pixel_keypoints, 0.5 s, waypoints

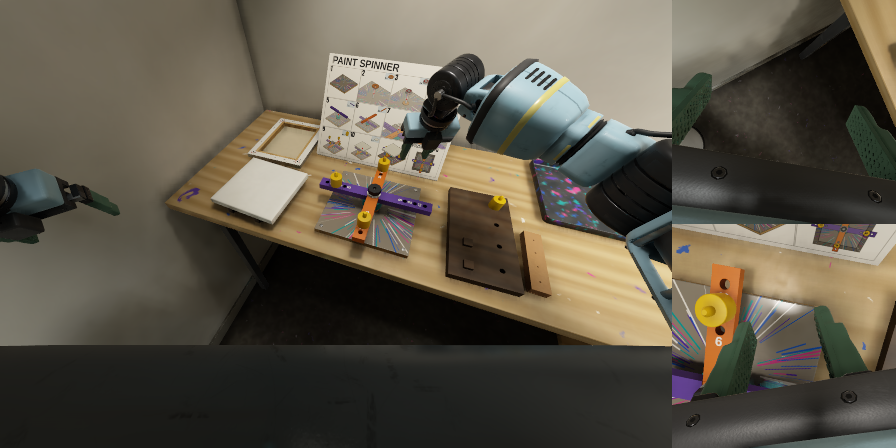R 207 -185 603, -2 31 95, 100 -5 3, 48. L -461 -3 396, -22 24 95, 86 -41 30, 110. Base. Head 0 53. Camera 505, 0 -60 -80

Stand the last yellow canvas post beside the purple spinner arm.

R686373439638416462667423440 L153459499 B500500500
